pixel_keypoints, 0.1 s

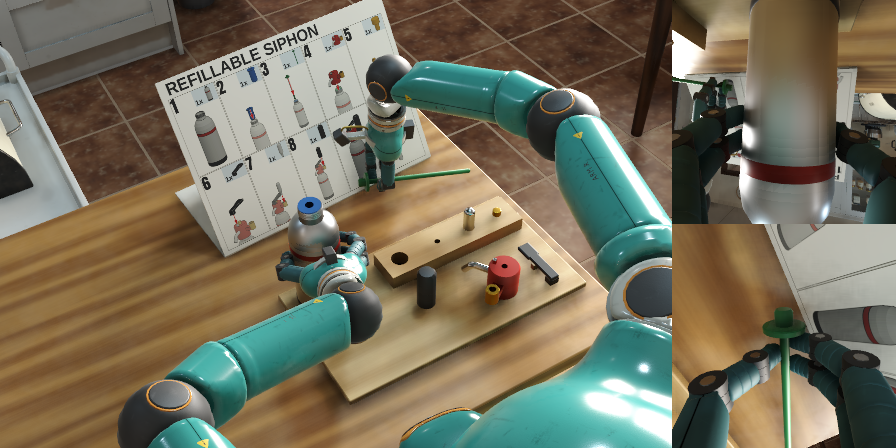R 76 -75 1526, -2 60 80, -19 -79 59, 2, tips 0 -9 146, 12 10 147, -12 10 147. L -25 40 1314, -20 -29 94, -96 23 -13, 64, tips 0 45 145, 12 -36 147, -12 -36 147. Base. Camera 1916, -6 -70 -71

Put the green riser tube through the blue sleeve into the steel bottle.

R549359498545437499543425497t500508497i500494498m500493497 L498582500459547501504531499t500463490i500532491m500531492 B500500500
